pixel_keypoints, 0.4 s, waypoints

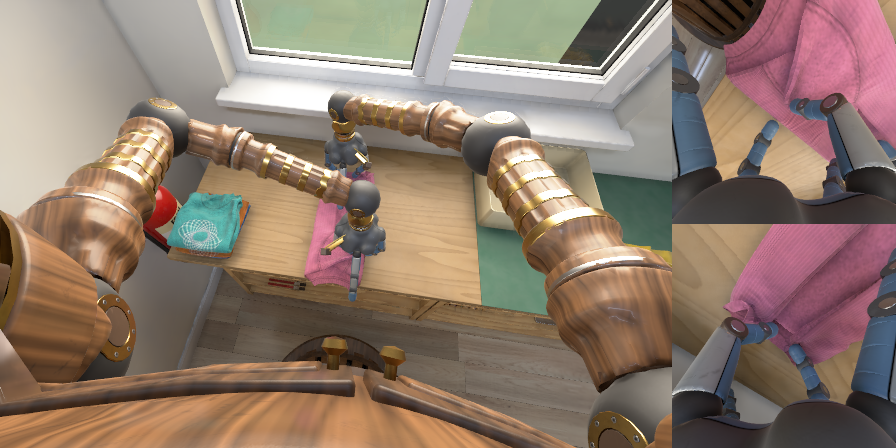R 39 -177 1045, 7 48 87, -98 -11 14, 31, tips 0 -25 179, 146 0 158, 0 25 179, -146 0 157. L 69 80 901, 5 48 88, -99 -12 12, 31, tips 0 25 179, 146 0 158, 0 -25 178, -137 0 165. Base. Camera 1704, 0 -47 -88

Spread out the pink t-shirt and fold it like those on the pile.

R509386496519423496502421497t500500500i501500500m500500500r500500500 L523511494t500500500i500500500m500500500r494500494 B500500500
